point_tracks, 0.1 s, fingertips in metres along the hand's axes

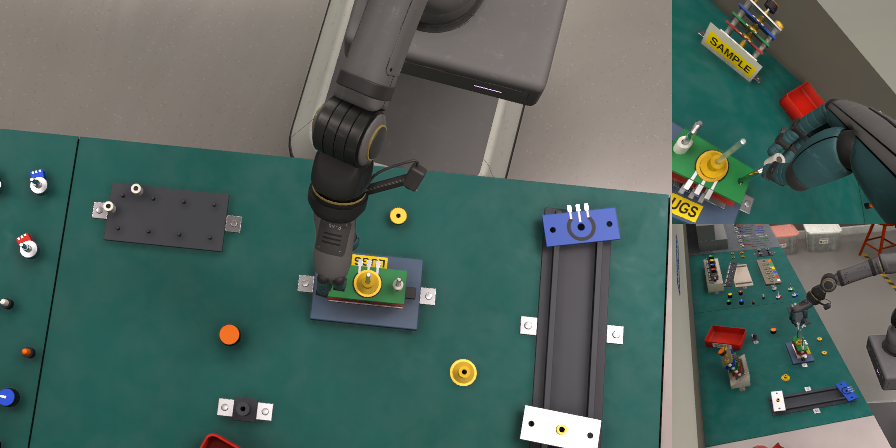R 4 55 1226, 4 27 96, -28 93 -25, 7, tips 13 29 105, 18 49 106, 4 49 105. Base. Camera 1344, -1 -21 -98
0: (334.3, 244.0, 1.111)
1: (341.5, 258.8, 1.230)
2: (335.3, 280.0, 1.223)
3 thumb: (0.013, 0.029, 0.105)
4 index: (0.018, 0.049, 0.106)
5 middle: (0.004, 0.049, 0.105)
base: (0.000, 0.000, 0.000)

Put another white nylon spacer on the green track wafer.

0: (334.0, 245.2, 1.119)
1: (341.0, 260.6, 1.238)
2: (335.3, 280.0, 1.231)
3 thumb: (0.013, 0.031, 0.105)
4 index: (0.017, 0.048, 0.105)
5 middle: (0.003, 0.049, 0.105)
